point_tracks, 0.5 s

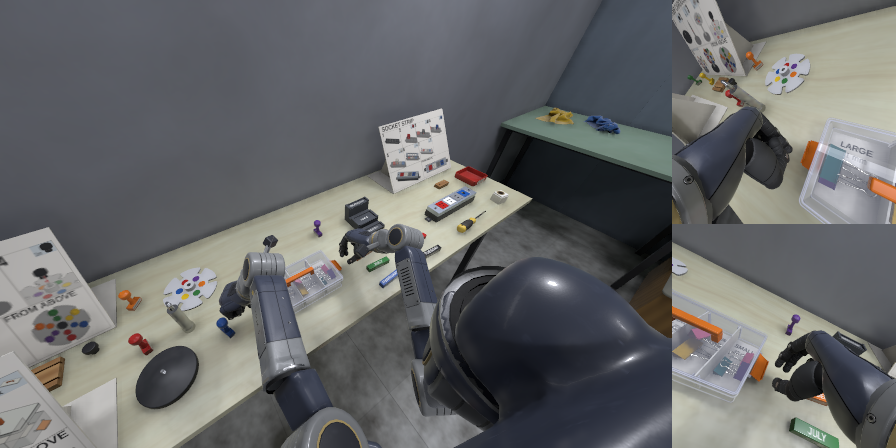R 36 104 779, -30 69 66, -52 -70 50, 15, tips 15 31 125, 24 61 126, 6 62 126, -10 40 66, -21 40 59. L -231 219 654, 10 68 72, 99 1 -15, 0, tips 21 -44 80, 17 -47 124, 6 -44 74, -10 -40 66, -22 -39 60. Base. Camera 667, 0 -73 -68
0: (360.0, 230.4, 0.700)
1: (349.3, 259.8, 0.771)
2: (343.4, 251.5, 0.788)
3: (0.015, 0.031, 0.125)
4: (0.024, 0.061, 0.126)
5: (0.006, 0.062, 0.126)
6: (-0.010, 0.040, 0.066)
7: (-0.021, 0.040, 0.059)
10: (230.4, 281.8, 0.567)
11: (252.4, 304.7, 0.653)
12: (245.4, 304.3, 0.656)
13: (0.021, -0.044, 0.080)
14: (0.017, -0.047, 0.124)
15: (0.006, -0.044, 0.074)
16: (-0.010, -0.040, 0.066)
17: (-0.022, -0.039, 0.060)
base: (0.000, 0.000, 0.000)

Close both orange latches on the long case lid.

0: (359.6, 240.0, 0.727)
1: (349.2, 267.6, 0.797)
2: (343.6, 259.4, 0.815)
3: (0.015, 0.032, 0.125)
7: (-0.022, 0.040, 0.058)
10: (235.1, 290.4, 0.593)
11: (255.7, 311.4, 0.678)
12: (248.9, 311.0, 0.681)
13: (0.022, -0.045, 0.081)
14: (0.017, -0.048, 0.125)
15: (0.006, -0.043, 0.075)
